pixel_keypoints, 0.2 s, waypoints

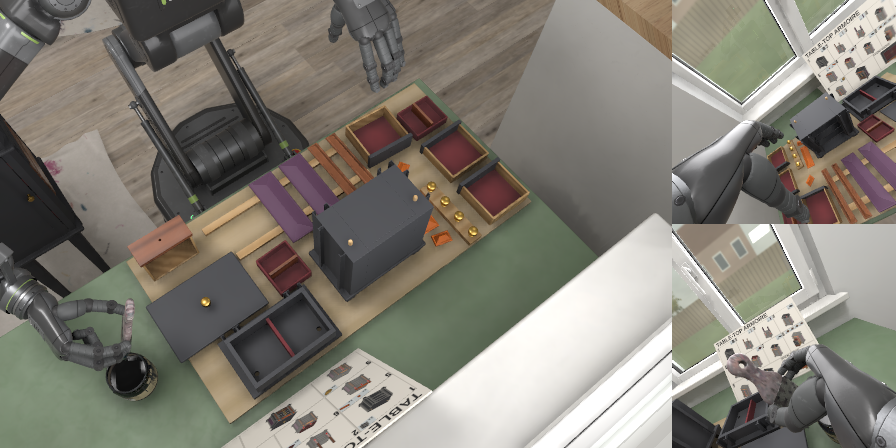R -338 166 940, 93 3 37, 17 86 -49, 44, tips 15 16 124, 24 76 125, 6 76 125, -10 42 56, -22 41 51. L 31 -259 942, -1 43 90, -59 -73 34, 96, tips 15 12 123, 21 -106 124, 4 -106 125, -13 -107 122, -28 -104 102. Base. Camera 1887, 1 -43 -90

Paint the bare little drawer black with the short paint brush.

R219618488298600509301641516t501515498i500493499m500493498r500500500l500500500 L522167500497219500541289500 B500500500
